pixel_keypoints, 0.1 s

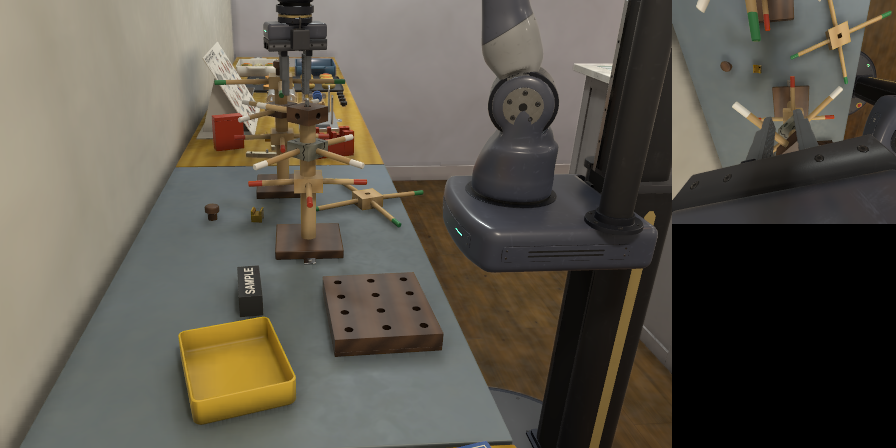R -78 -262 1144, -2 90 43, 95 -12 30, 28. Base. Camera 1323, 1 -91 -40

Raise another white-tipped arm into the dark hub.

R465199503454296506478295500
